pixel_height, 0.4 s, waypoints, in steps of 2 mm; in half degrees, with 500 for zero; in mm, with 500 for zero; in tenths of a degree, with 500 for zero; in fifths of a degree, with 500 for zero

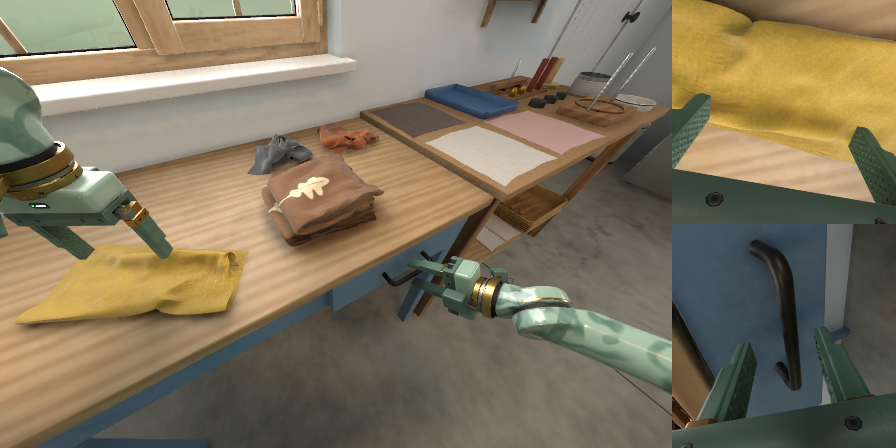R 179 434 268, -65 45 62, 32 89 -32, 47. L -318 265 205, 0 100 0, -100 0 -1, 110. Base. Head 6 46. Camera 1129, 0 72 70, 100 0 0

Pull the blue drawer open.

R408271342 B500500500 E500499
